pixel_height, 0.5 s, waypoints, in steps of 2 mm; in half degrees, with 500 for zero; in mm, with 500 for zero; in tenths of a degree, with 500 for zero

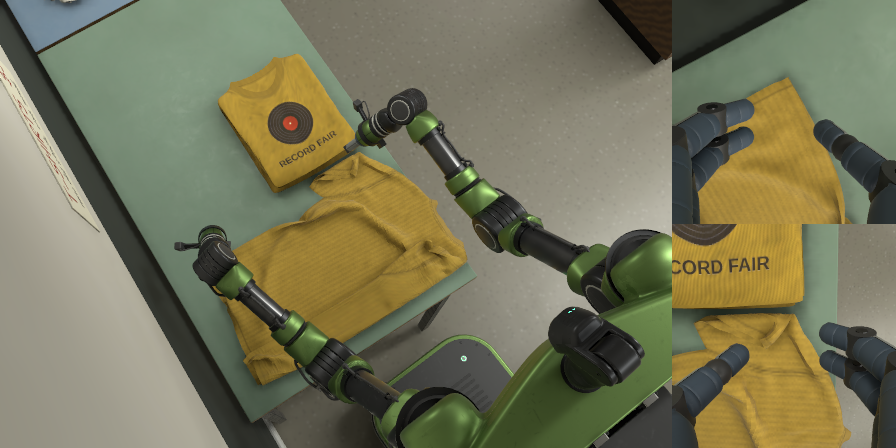R 48 1738 768, -19 95 25, 81 0 59, 52, tips 0 -35 145, 12 34 146, -12 34 147. L -337 1737 451, -26 97 0, -2 0 100, 44, tips 0 31 145, 12 -30 146, -12 -30 147. Base. Camera 2715, -1 96 29, 100 1 0

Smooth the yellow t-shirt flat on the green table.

R359153427490500491501t500500500i500500500m500500500 L211268426501488484501t500500500i500500500m500500500 B500500500
